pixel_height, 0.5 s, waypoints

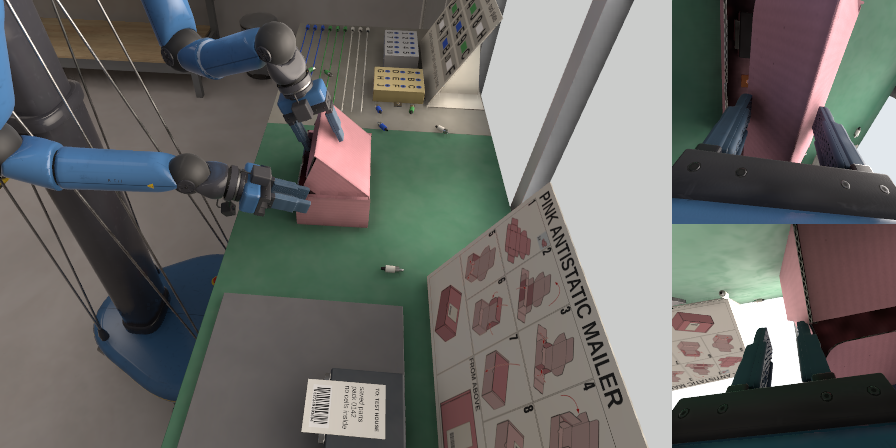R -59 633 675, 92 37 10, -10 -1 99, 29. L -20 586 817, 39 92 -3, 92 -39 -6, 66. Base. Camera 731, 1 72 69, 100 -1 0

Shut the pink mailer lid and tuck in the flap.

R302202087498500504501 L317146123499500489499 B500500500
